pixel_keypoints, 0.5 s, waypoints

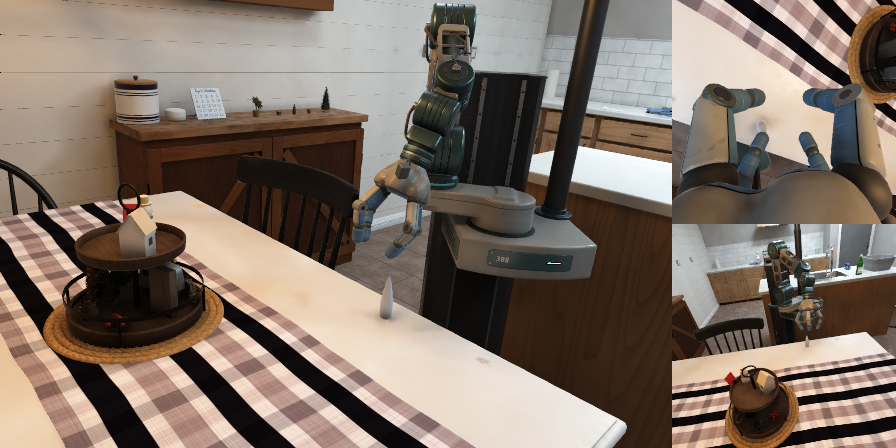R 80 33 992, -41 91 8, -47 -28 84, 72, tips 0 -46 158, 46 0 158, 0 45 157, -46 0 157. Camera 544, 6 -94 -34

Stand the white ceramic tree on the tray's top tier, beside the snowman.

R591472528583570529552544527t500499500i500500500m500500500r500500500
